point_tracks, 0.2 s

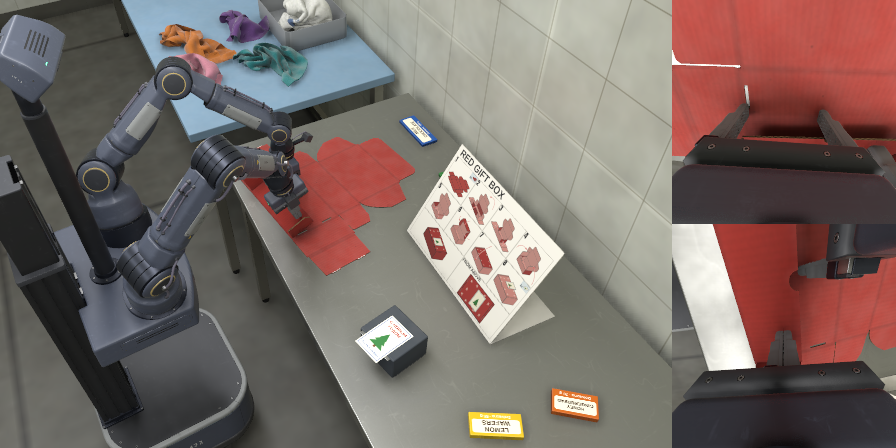R -113 -30 1848, 25 55 79, 80 -58 15, 0. L -148 -118 1960, 5 68 73, 51 61 -61, 100. Base. Camera 2127, -3 -69 -72
0: (282.3, 187.6, 1.753)
1: (292.8, 214.5, 1.846)
2: (298.4, 210.5, 1.849)
10: (282.5, 154.3, 1.873)
11: (296.0, 195.8, 1.924)
12: (277.7, 173.1, 1.997)
base: (0.000, 0.000, 0.000)

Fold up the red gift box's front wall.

0: (283.8, 190.3, 1.760)
1: (293.5, 217.7, 1.853)
2: (300.5, 212.7, 1.857)
10: (282.4, 155.0, 1.875)
11: (295.9, 196.5, 1.926)
12: (277.6, 173.8, 1.999)
